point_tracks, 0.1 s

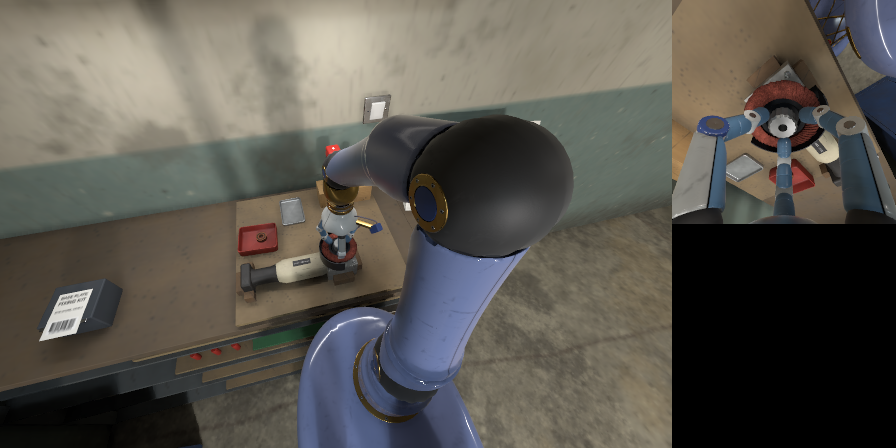R 8 53 676, -1 62 78, -81 46 -37, 40, tips 0 -28 146, 24 14 147, -24 14 147. Base. Head -14 52. Camera 697, 0 -62 -78
0: (339.0, 213.5, 0.582)
1: (346.8, 237.2, 0.687)
2: (329.0, 247.9, 0.665)
3: (0.000, -0.028, 0.146)
4: (0.024, 0.014, 0.147)
5: (-0.024, 0.014, 0.147)
base: (0.000, 0.000, 0.000)
head: (-0.250, 0.901)

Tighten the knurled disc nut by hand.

0: (338.9, 213.4, 0.583)
1: (342.6, 234.5, 0.693)
2: (333.3, 250.9, 0.660)
3: (0.000, -0.027, 0.146)
4: (0.024, 0.014, 0.146)
5: (-0.023, 0.014, 0.147)
head: (-0.252, 0.900)
